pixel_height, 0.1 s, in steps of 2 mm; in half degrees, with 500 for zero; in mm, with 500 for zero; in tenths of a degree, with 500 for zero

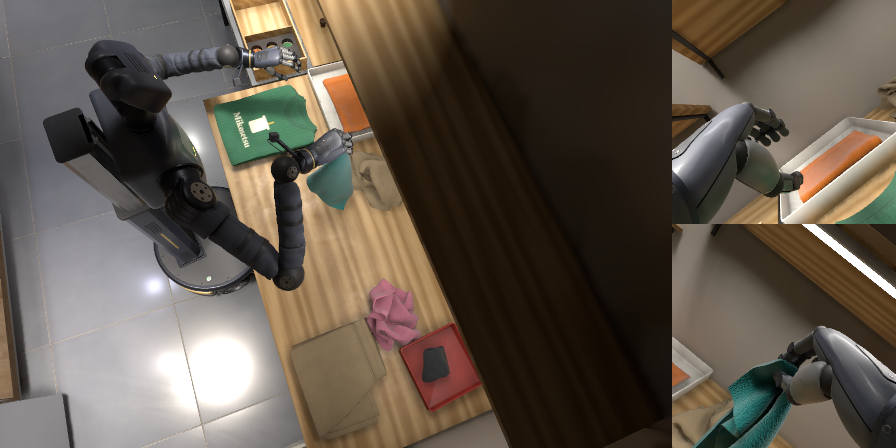R 91 1018 586, 50 79 37, 63 -62 46, 0, tips 18 46 121, 23 57 126, 5 56 125, -13 50 122, -27 52 109. L -74 1182 957, 71 70 3, -70 71 -3, 52, tips 15 -13 125, 21 -80 125, 4 -81 125, -13 -81 122, -28 -83 110. Base. Camera 2136, 7 95 32, 100 -7 0

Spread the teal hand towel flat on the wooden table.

R338139559500498500500t503531481i497476489m500489495r500500500l500501500 L290073477500500500501t500500500i500500500m500500500r500501500l500500500 B500500500
